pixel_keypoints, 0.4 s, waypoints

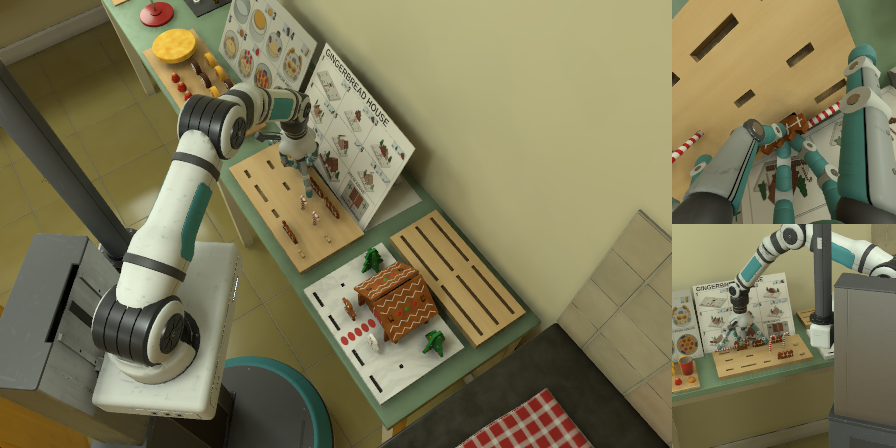R -99 -169 1625, 2 45 89, 84 -49 23, 5, tips 0 -10 146, 102 -33 139, 7 9 146, -6 8 147, -101 -33 139. Base. Camera 1370, -6 -50 -86

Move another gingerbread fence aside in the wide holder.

R445373482447414483451410482t500511494i498501502m494492495r506492494l509503505 B501500500
